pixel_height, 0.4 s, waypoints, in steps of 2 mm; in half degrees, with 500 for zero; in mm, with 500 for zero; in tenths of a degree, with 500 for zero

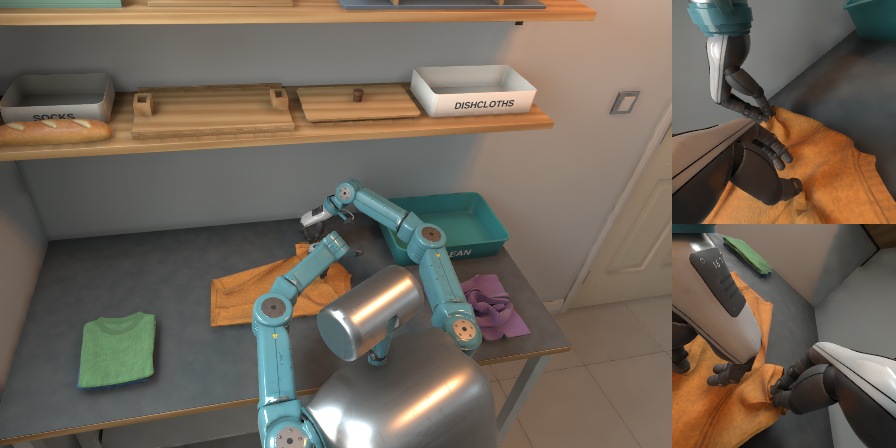R -5 1086 1202, 0 100 1, -100 0 -1, 0, tips 13 42 124, 22 47 125, 2 50 125. L 23 1120 1104, 0 100 0, 44 0 -90, 23, tips 15 -28 124, 21 -66 125, 4 -66 125. Base. Camera 1950, 4 64 77, 100 -7 0

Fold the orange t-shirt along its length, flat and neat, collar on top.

R311240432t507534482i496477488m504489494 L319268420500500500499t500500500i500501500m500500500 B500500500
